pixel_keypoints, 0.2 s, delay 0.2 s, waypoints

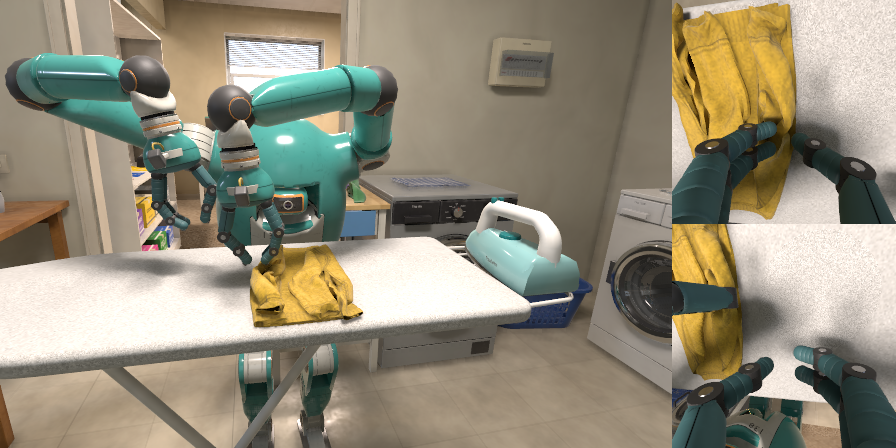R -254 -11 670, 21 93 31, -96 25 -9, 20, tips 0 -19 145, 12 18 146, -12 18 146. L -135 51 635, 9 95 29, -99 12 -9, 15, tips 0 16 146, 12 -16 146, -12 -15 146. Camera 1165, 2 -96 -28

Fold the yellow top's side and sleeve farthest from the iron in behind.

R335390500370485500344494499t500499500i500500500m500501500 L418415491413523489434522491t500500500i500499500m500499500
